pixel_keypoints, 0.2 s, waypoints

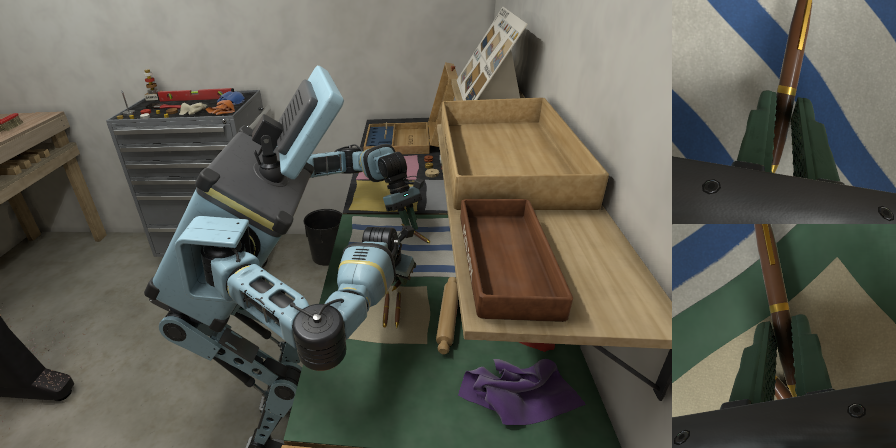R 177 150 1245, 34 52 78, 82 23 -52, 13. L 241 10 1449, 31 94 12, -85 33 -40, 13. Base. Camera 833, -8 -85 -52

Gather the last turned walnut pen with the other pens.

R552573458553599463562602470 L558453493561509493568507488 B500500500
